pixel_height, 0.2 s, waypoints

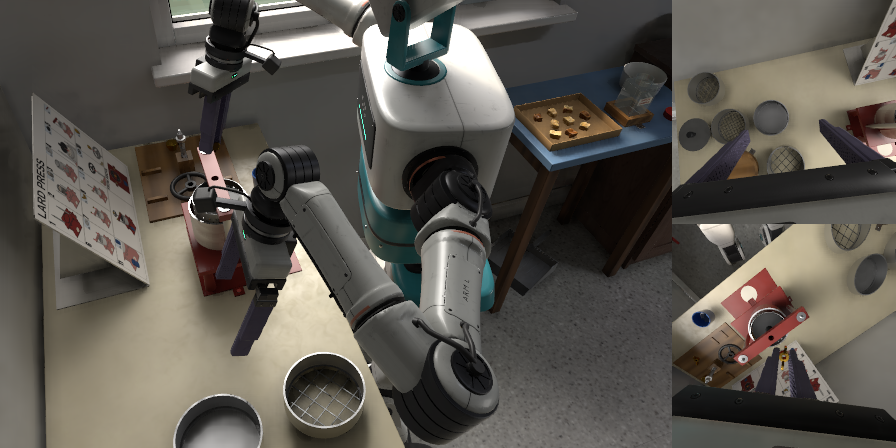R -213 673 847, -24 96 -13, -37 -22 -90, 17. L -126 685 481, -33 94 -10, -29 0 96, 128. Base. Camera 997, 3 72 69, 100 -4 0

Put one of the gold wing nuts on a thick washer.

R212160324513470485483 L232307312500500500500 B500500500
